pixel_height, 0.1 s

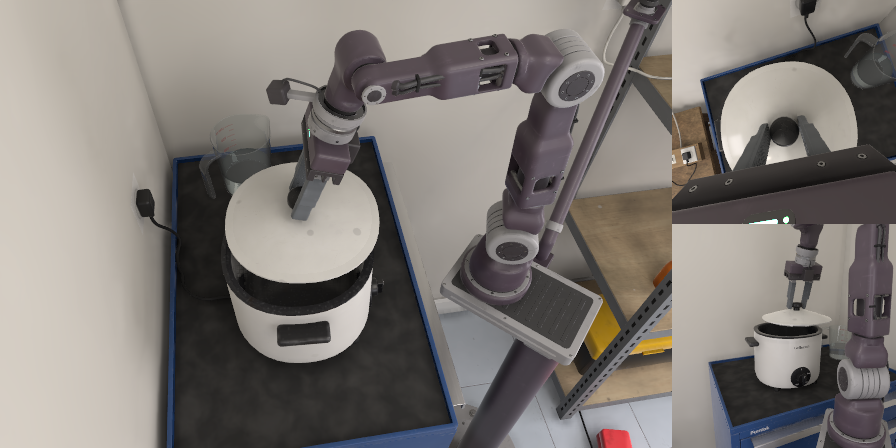R -54 657 564, -32 95 -4, -10 1 99, 43. Camera 932, 0 79 62, 100 0 0

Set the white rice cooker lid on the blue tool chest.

R313169274501510500490
